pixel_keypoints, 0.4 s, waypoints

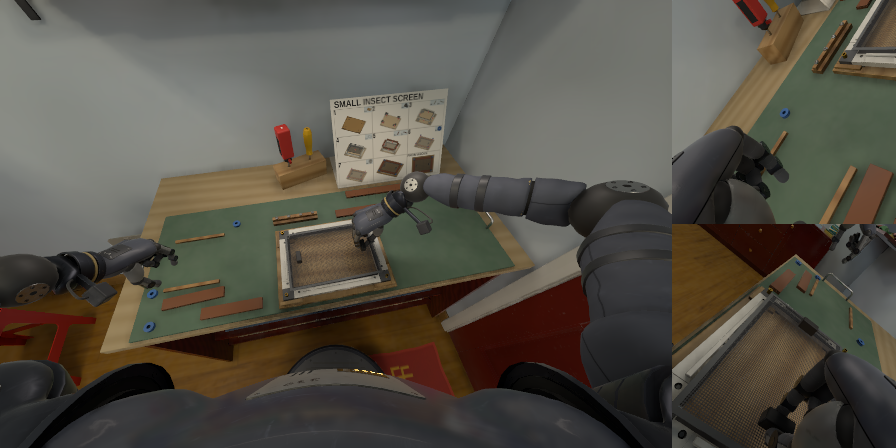R 78 58 660, -8 62 78, -97 14 -21, 2, tips 16 34 124, 16 58 126, 7 45 63, -10 43 56, -22 41 51. L -405 113 531, 0 57 82, -30 78 -55, 24, tips 15 -20 125, 15 -74 126, 6 -44 74, -10 -40 66, -21 -39 60. Base. Head 0 55. Camera 1456, 0 -57 -82

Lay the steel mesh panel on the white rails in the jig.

R534492512527529509523531512t501510497i502486495m500499501r500500500l500500500 L291532500323580504335559496t500500500i500501500m500500500l500500499 B500500500
